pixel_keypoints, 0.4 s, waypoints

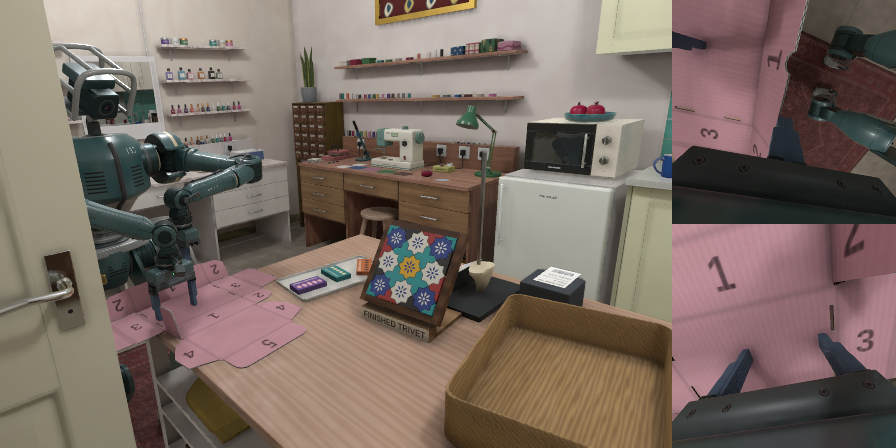R -425 225 1191, 5 96 28, -64 25 -73, 92. L -453 126 1352, 3 96 29, -76 -17 63, 0. Base. Camera 557, -4 -96 -29

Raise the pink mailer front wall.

R334571506358621508319646502 L350501485352557487358561482 B500500500
